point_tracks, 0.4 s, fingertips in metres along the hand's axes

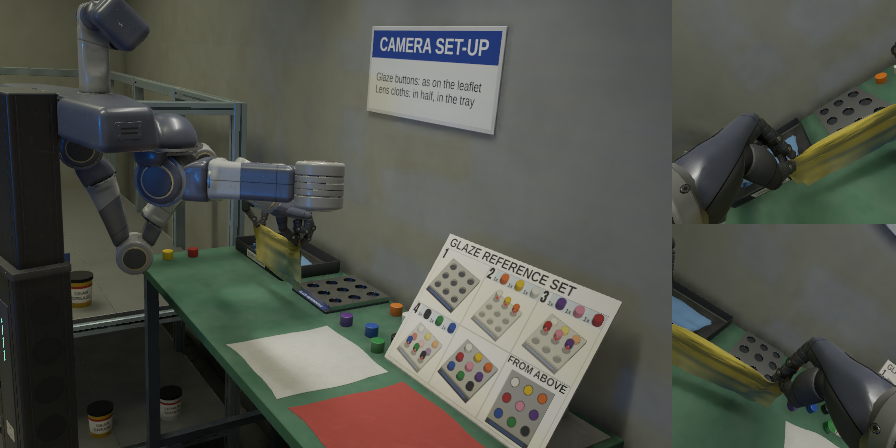R -96 42 1555, 10 89 44, 85 -31 43, 0, tips 11 45 121, 24 46 124, 5 57 123, -10 43 56, -22 42 51. L -200 -8 1721, 19 93 31, -83 32 -46, 0, tips 16 -31 123, 24 -45 124, 6 -44 124, -10 -43 56, -22 -42 51. Base. Camera 627, 6 -96 -26
0: (289.1, 195.5, 1.502)
1: (292.0, 241.7, 1.550)
2: (299.2, 239.1, 1.559)
3 thumb: (0.011, 0.045, 0.121)
4 index: (0.024, 0.046, 0.124)
5 middle: (0.005, 0.057, 0.123)
6 ring: (-0.010, 0.043, 0.056)
7 little: (-0.022, 0.042, 0.051)
10: (251.0, 177.5, 1.684)
11: (257.8, 221.1, 1.717)
12: (264.3, 218.8, 1.726)
13 thumb: (0.016, -0.031, 0.123)
14 index: (0.024, -0.045, 0.124)
15 middle: (0.006, -0.044, 0.124)
16 ring: (-0.010, -0.043, 0.056)
17 little: (-0.022, -0.042, 0.051)
base: (0.000, 0.000, 0.000)

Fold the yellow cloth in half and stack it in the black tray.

0: (285.5, 186.9, 1.565)
1: (290.4, 231.1, 1.615)
2: (297.3, 228.3, 1.623)
3 thumb: (0.020, 0.077, 0.101)
4 index: (0.016, 0.026, 0.114)
5 middle: (0.005, 0.043, 0.115)
7 little: (-0.021, 0.042, 0.051)
10: (249.9, 170.5, 1.747)
11: (258.3, 212.2, 1.782)
12: (264.5, 209.7, 1.791)
13 thumb: (0.021, -0.072, 0.102)
14 index: (0.015, -0.027, 0.114)
15 middle: (0.003, -0.026, 0.111)
16 ring: (-0.010, -0.042, 0.056)
17 little: (-0.021, -0.041, 0.051)
